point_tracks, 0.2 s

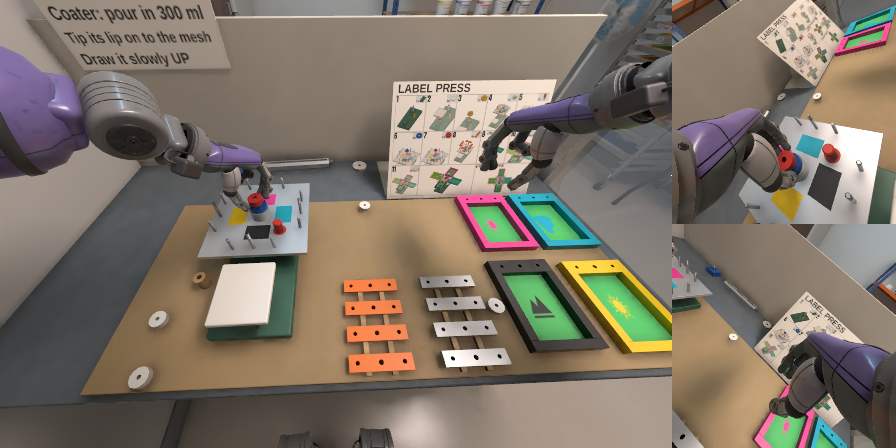R 285 -88 384, 0 65 76, -30 -73 62, 39, tips 15 20 124, 24 74 125, 6 73 125, -10 40 66. L -164 -51 450, 0 65 76, -56 63 -54, 31, tips 15 -24 124, 23 -70 125, 6 -70 125, -10 -40 66. Base. Head -3 50. Camera 463, 0 -65 -76
0: (552.9, 95.6, 0.293)
1: (514.9, 182.0, 0.365)
2: (488.8, 161.9, 0.402)
3: (0.015, 0.020, 0.124)
4: (0.024, 0.074, 0.125)
5: (0.006, 0.073, 0.125)
6: (-0.010, 0.040, 0.066)
10: (232.4, 142.3, 0.359)
11: (243.3, 204.9, 0.436)
12: (262.3, 190.5, 0.463)
13: (0.015, -0.024, 0.124)
14: (0.023, -0.070, 0.125)
15: (0.006, -0.070, 0.125)
16: (-0.010, -0.040, 0.066)
base: (0.000, 0.000, 0.000)
head: (-0.044, 0.868)

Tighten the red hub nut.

0: (552.6, 95.6, 0.293)
1: (514.7, 181.9, 0.366)
2: (488.6, 161.8, 0.402)
3: (0.015, 0.019, 0.124)
4: (0.024, 0.073, 0.125)
5: (0.006, 0.074, 0.125)
6: (-0.010, 0.040, 0.067)
10: (232.3, 141.4, 0.358)
11: (247.3, 205.5, 0.434)
12: (258.5, 188.6, 0.466)
15: (0.006, -0.069, 0.125)
16: (-0.010, -0.040, 0.065)
